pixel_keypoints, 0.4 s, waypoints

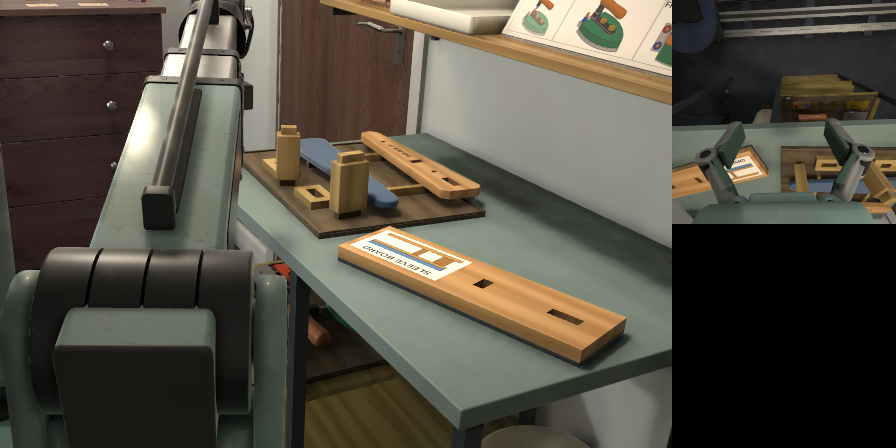R -171 -79 1170, -5 93 38, -46 -35 81, 96. Base. Camera 506, 5 -93 -38

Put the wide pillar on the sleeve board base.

R383319507
